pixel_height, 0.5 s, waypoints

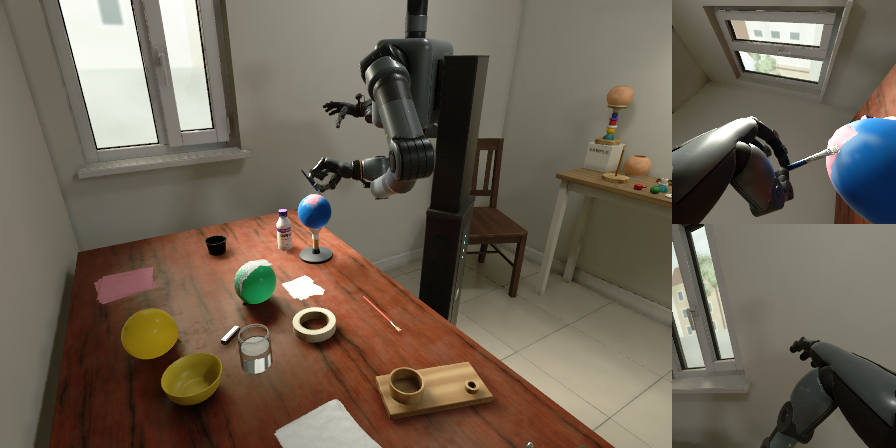R -30 245 1770, -82 56 -9, -33 -34 88, 96, tips 17 -36 107, 32 130 106, 6 131 107, -20 131 104. L -79 367 1160, -76 53 -38, 65 59 -47, 0, tips 17 -37 107, 24 -52 109, 6 -45 63, -14 -43 56. Base. Camera 648, 0 40 92, 100 1 0

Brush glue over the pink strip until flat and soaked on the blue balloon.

R329118402500500500500t500499498i500500500m500500500r500501500 L315181284477500508501t501497499i500504497m500500500r500500500 B500500500
